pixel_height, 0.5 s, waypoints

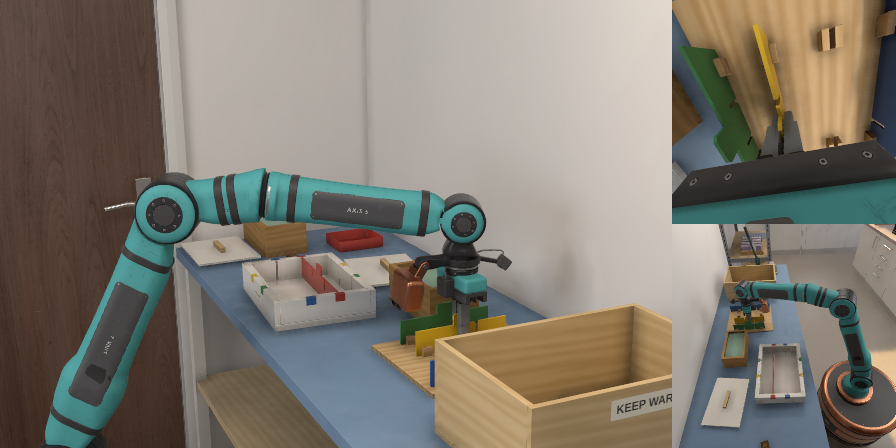R 223 658 1693, 0 100 0, 39 0 -92, 4. Base. Camera 703, -1 25 97, 100 3 0

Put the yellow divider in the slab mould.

R460304098500499500496 B500500500
